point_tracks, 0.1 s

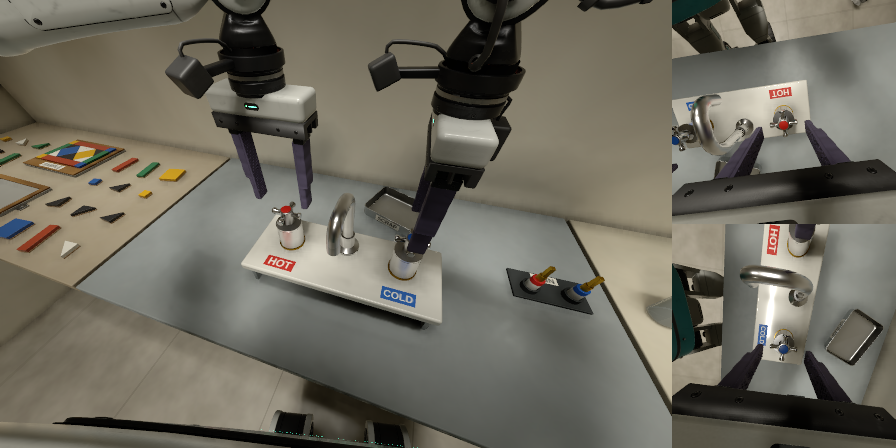R 128 0 342, 0 69 72, 30 -69 66, 76. L -93 -51 390, 0 68 73, -95 -22 20, 76. Base. Camera 442, 0 -69 -73
0: (446.5, 150.0, 0.255)
1: (416.7, 246.6, 0.311)
2: (419.9, 202.8, 0.374)
10: (266.6, 124.3, 0.302)
11: (257.3, 188.5, 0.399)
12: (307.5, 199.2, 0.380)
base: (0.000, 0.000, 0.000)

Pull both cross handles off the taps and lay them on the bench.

0: (444.0, 156.8, 0.262)
1: (415.2, 250.3, 0.317)
2: (418.5, 206.6, 0.380)
10: (268.5, 131.2, 0.309)
11: (258.9, 192.6, 0.406)
12: (308.3, 203.4, 0.387)
